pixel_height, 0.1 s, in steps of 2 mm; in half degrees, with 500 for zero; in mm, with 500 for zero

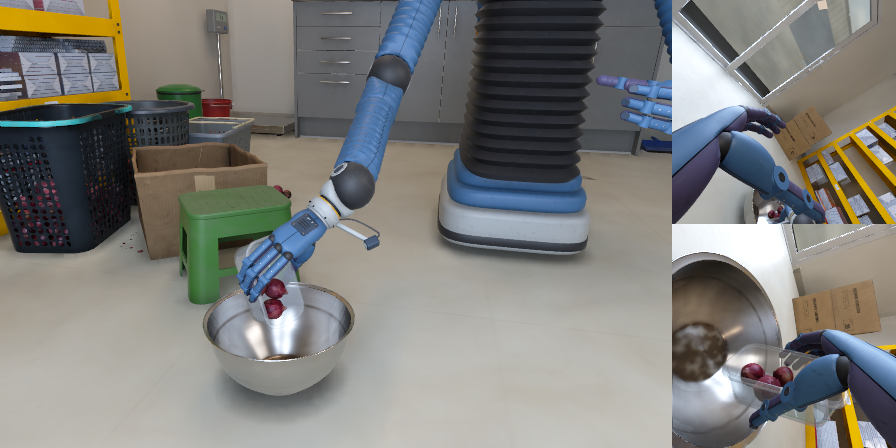R -114 396 771, -51 85 14, -50 -15 -85, 88, tips 15 -10 144, 23 95 142, 6 90 143, -10 91 138. L 400 36 691, -97 -17 19, 21 -10 97, 116, tips 15 27 139, 23 -111 142, 6 -111 142, -11 -111 137. Camera 551, 0 34 94, 100 -1 0

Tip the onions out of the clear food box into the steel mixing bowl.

R271287076509487512485t499514502i500487500m500493499r500496500 L617086258500500500500
